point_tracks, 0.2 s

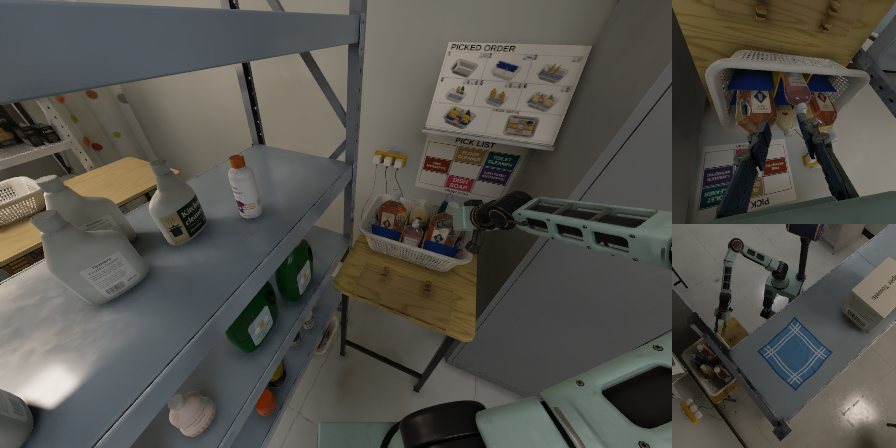R 371 5 795, -2 12 99, -100 -1 -1, 44. Base. Head 0 40. Camera 1536, 0 -76 -65
0: (467.5, 219.6, 0.675)
1: (456.6, 224.6, 0.795)
2: (437.5, 224.5, 0.794)
base: (0.000, 0.000, 0.000)
head: (0.000, 0.702)

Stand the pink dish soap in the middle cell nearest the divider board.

0: (487.0, 223.1, 0.629)
1: (472.1, 228.0, 0.749)
2: (451.9, 227.9, 0.748)
